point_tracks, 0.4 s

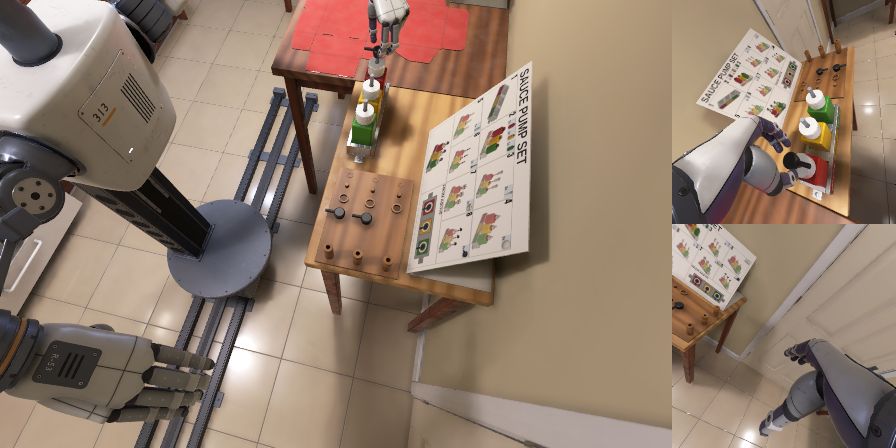R -215 162 409, 3 40 92, 97 20 -12, 96, tips 15 -12 123, 21 106 124, 4 106 125, -13 107 122, -28 104 102. L 105 -440 825, -1 40 91, -45 -82 35, 34, tips 15 -22 124, 24 -71 126, 6 -70 124, -10 -42 58, -22 -41 52. Base. Camera 1626, -3 -40 -92
0: (88.9, 352.0, 0.299)
1: (115.7, 344.9, 0.416)
2: (202.5, 368.6, 0.402)
3: (0.015, -0.012, 0.123)
4: (0.021, 0.106, 0.124)
5: (0.004, 0.106, 0.125)
6: (-0.013, 0.107, 0.122)
7: (-0.028, 0.104, 0.102)
10: (385.3, -6.7, 0.715)
11: (372.5, 36.7, 0.835)
12: (383.4, 50.6, 0.816)
13: (0.015, -0.022, 0.124)
14: (0.024, -0.071, 0.126)
15: (0.006, -0.070, 0.124)
16: (-0.010, -0.042, 0.058)
17: (-0.022, -0.041, 0.052)
base: (0.000, 0.000, 0.000)

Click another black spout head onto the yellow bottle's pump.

0: (88.2, 352.4, 0.299)
1: (115.3, 345.1, 0.416)
2: (202.1, 368.8, 0.402)
10: (385.4, 0.8, 0.672)
11: (372.4, 45.1, 0.792)
12: (383.9, 60.4, 0.772)
13: (0.015, -0.021, 0.124)
14: (0.024, -0.073, 0.126)
15: (0.006, -0.072, 0.125)
16: (-0.010, -0.039, 0.063)
17: (-0.021, -0.040, 0.058)
